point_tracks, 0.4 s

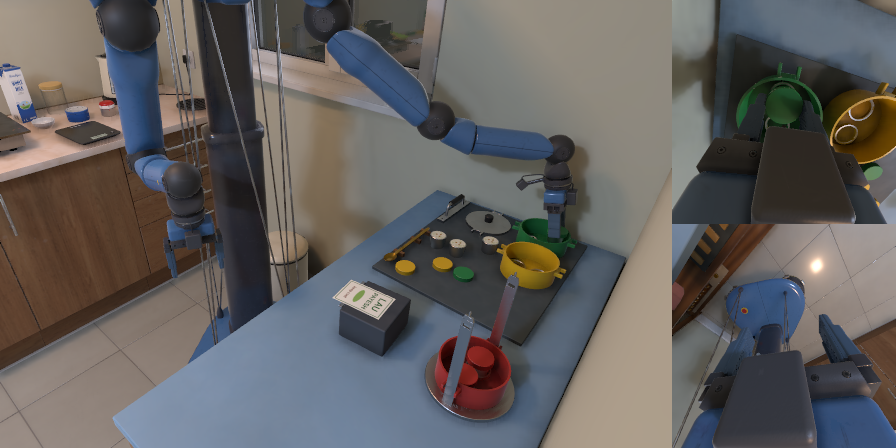R -322 98 1024, -3 85 53, -93 18 -32, 94. L 605 12 1204, 18 90 39, -57 42 -71, 49. Base. Camera 716, 3 -85 -53
0: (189.1, 221.3, 0.960)
1: (221.6, 260.0, 1.043)
2: (171.2, 270.1, 1.006)
10: (556.5, 186.6, 1.157)
11: (553.0, 233.0, 1.180)
12: (558.3, 222.2, 1.229)
base: (0.000, 0.000, 0.000)

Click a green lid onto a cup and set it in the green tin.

0: (189.0, 221.3, 0.960)
1: (221.6, 260.0, 1.043)
2: (171.1, 270.1, 1.006)
10: (553.9, 193.9, 1.170)
11: (550.9, 239.0, 1.195)
12: (555.6, 229.4, 1.238)
